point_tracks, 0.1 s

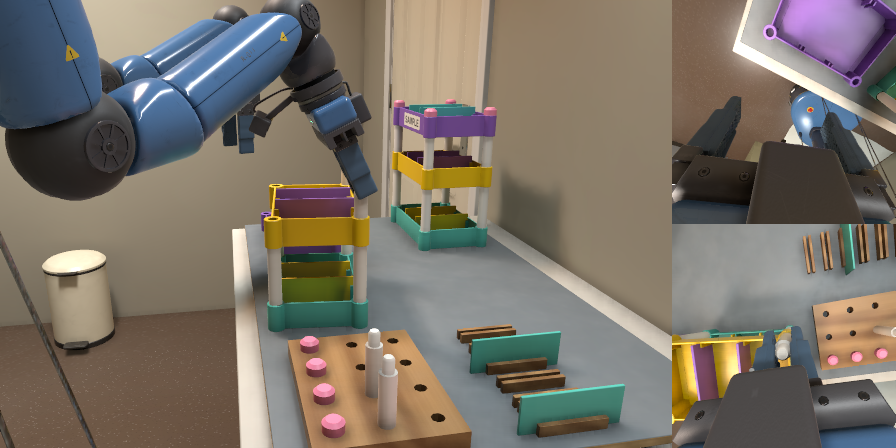R 35 -53 764, 41 84 34, 19 29 -94, 19. L -197 -162 1139, 0 96 29, 46 26 -85, 94. Base. Camera 394, 0 -96 -29
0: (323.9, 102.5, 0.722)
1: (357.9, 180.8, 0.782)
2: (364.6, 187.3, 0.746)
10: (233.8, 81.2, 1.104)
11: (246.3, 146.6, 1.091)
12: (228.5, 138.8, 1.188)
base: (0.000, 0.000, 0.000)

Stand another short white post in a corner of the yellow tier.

0: (324.3, 103.4, 0.723)
1: (356.9, 180.6, 0.789)
2: (366.1, 189.4, 0.739)
10: (234.0, 81.2, 1.105)
11: (246.4, 146.6, 1.091)
12: (228.6, 138.8, 1.188)
